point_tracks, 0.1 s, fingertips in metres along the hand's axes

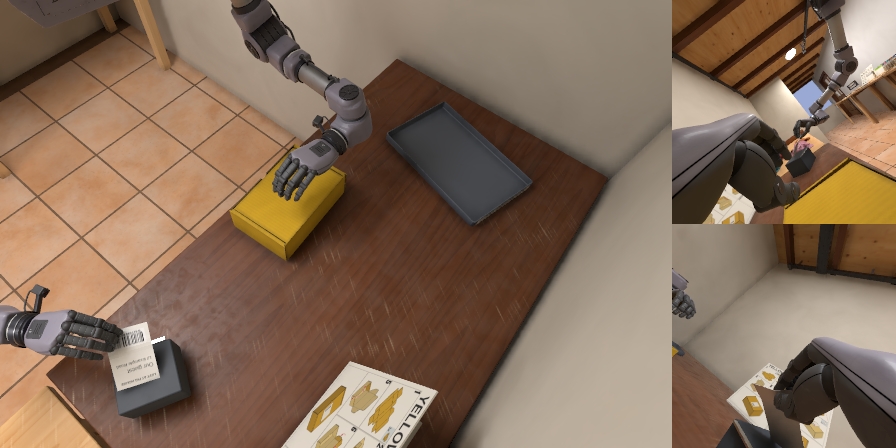R -418 208 806, 83 36 42, 54 -35 -77, 0, tips 15 41 123, 21 53 125, 5 52 124, -11 51 121, -29 50 109. L -114 -80 971, -52 78 35, 45 -10 89, 30, tips 15 -24 124, 22 -69 125, 5 -69 125, -13 -70 121, -33 -70 109. Base. Camera 1769, 5 -48 -87
0: (40.7, 316.7, 0.755)
1: (111.6, 334.6, 0.813)
2: (113.2, 333.0, 0.798)
3 thumb: (0.015, 0.041, 0.123)
4 index: (0.021, 0.053, 0.125)
5 middle: (0.005, 0.052, 0.124)
6 ring: (-0.011, 0.051, 0.121)
7 little: (-0.029, 0.050, 0.109)
10: (310.8, 142.8, 0.929)
11: (290.4, 187.5, 0.993)
12: (278.1, 188.0, 0.949)
13 thumb: (0.015, -0.024, 0.124)
14 index: (0.022, -0.069, 0.125)
15 middle: (0.005, -0.069, 0.125)
16 ring: (-0.013, -0.070, 0.121)
17 little: (-0.033, -0.070, 0.109)
base: (0.000, 0.000, 0.000)

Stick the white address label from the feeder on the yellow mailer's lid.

0: (39.3, 303.5, 0.730)
1: (113.5, 320.9, 0.789)
2: (115.0, 318.8, 0.774)
3 thumb: (0.016, 0.050, 0.120)
4 index: (0.020, 0.046, 0.122)
5 middle: (0.005, 0.049, 0.123)
6 ring: (-0.011, 0.049, 0.121)
10: (311.1, 142.7, 0.929)
11: (290.6, 187.5, 0.993)
12: (278.4, 188.0, 0.949)
17 little: (-0.033, -0.071, 0.109)
